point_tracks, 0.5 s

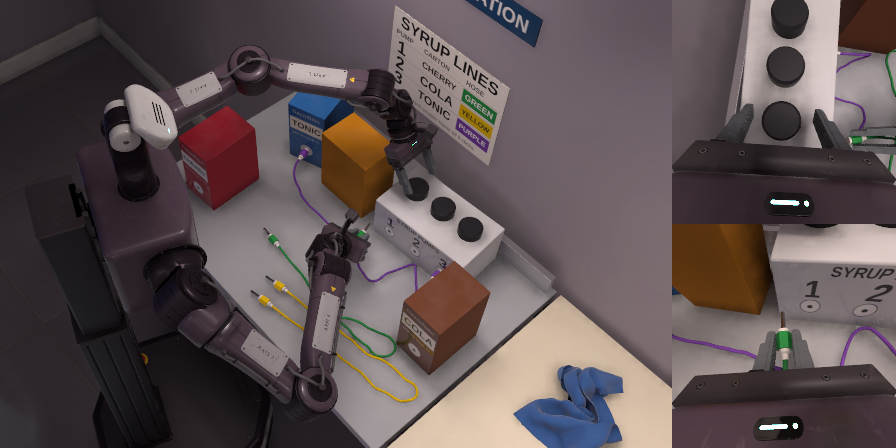R 59 28 1980, 41 -17 90, 84 46 -30, 19. L 203 -108 1951, 33 80 50, -70 57 -43, 78. Base. Camera 1704, 2 -58 -81
0: (339.1, 243.8, 1.873)
1: (352.3, 230.8, 1.986)
2: (365.8, 238.2, 1.974)
10: (404.4, 136.3, 1.890)
11: (405.4, 189.5, 1.930)
12: (432.0, 167.5, 1.972)
base: (0.000, 0.000, 0.000)

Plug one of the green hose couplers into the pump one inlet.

0: (345.3, 249.8, 1.888)
1: (367.3, 241.6, 1.993)
2: (373.4, 246.4, 1.985)
10: (404.2, 136.4, 1.891)
11: (405.4, 189.6, 1.931)
12: (431.9, 167.5, 1.973)
